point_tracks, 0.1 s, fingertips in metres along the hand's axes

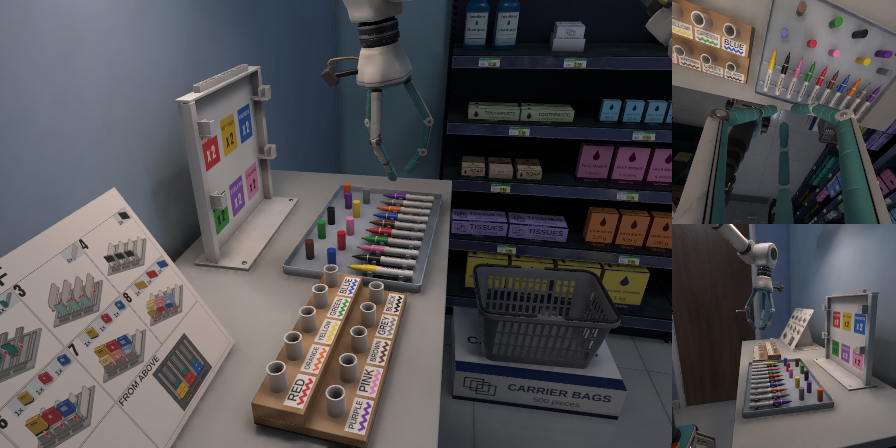R 102 -91 801, 18 86 47, 47 -50 73, 24, tips 0 -18 199, 16 9 199, -16 9 199. Base. Camera 487, -3 -89 -46
0: (386.6, 97.6, 0.745)
1: (391.1, 174.0, 0.785)
2: (401.1, 163.0, 0.817)
3 thumb: (0.000, -0.018, 0.199)
4 index: (0.016, 0.009, 0.199)
5 middle: (-0.016, 0.009, 0.199)
base: (0.000, 0.000, 0.000)

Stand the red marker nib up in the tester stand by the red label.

0: (382.8, 116.8, 0.805)
1: (393.9, 185.6, 0.846)
2: (401.0, 173.6, 0.880)
3 thumb: (0.000, -0.019, 0.199)
4 index: (0.017, 0.009, 0.199)
5 middle: (-0.016, 0.010, 0.199)
